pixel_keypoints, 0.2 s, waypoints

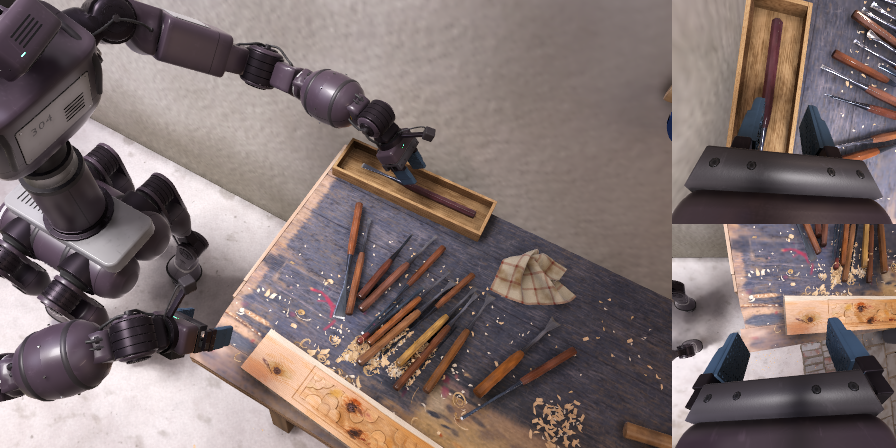R -252 199 1175, 52 3 85, 82 26 -51, 94. L 189 -128 1493, 55 67 50, -49 74 -46, 44. Camera 1321, 2 -52 -86

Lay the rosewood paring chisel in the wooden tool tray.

R323663500350637500391667500 L543364475559443469578398483
